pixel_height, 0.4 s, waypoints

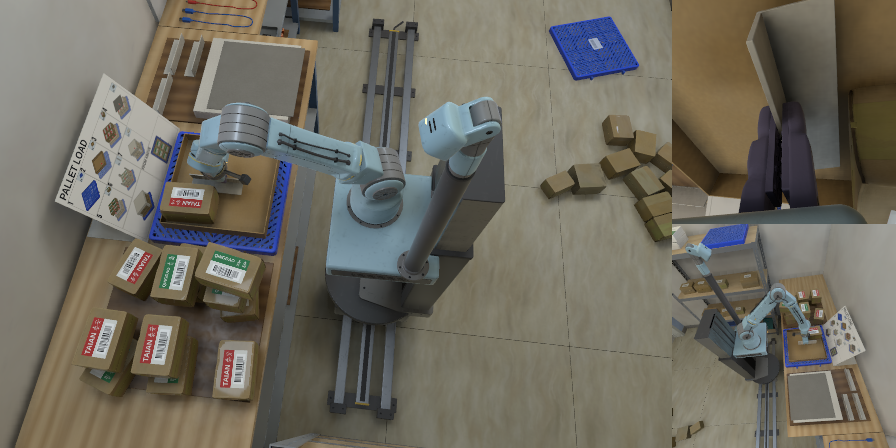R -340 1304 703, 2 98 18, -12 18 -98, 2. Base. Camera 1391, 0 92 39, 100 0 0

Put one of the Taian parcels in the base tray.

R220181089485500503498 B500501500
